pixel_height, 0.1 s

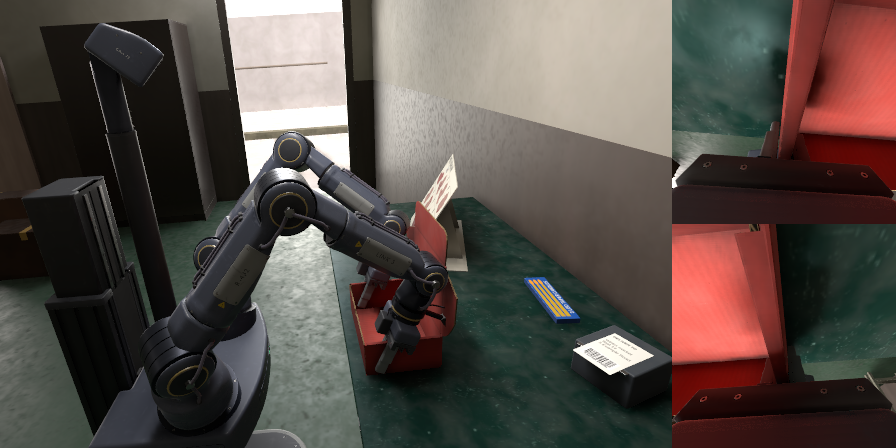R 58 598 704, -41 91 -4, 10 0 -100, 9. L 33 596 948, -39 92 -3, 9 0 -100, 13. Base. Camera 622, -2 37 93, 100 6 0

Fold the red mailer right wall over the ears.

R380363023500500500498 L361300024500500501500
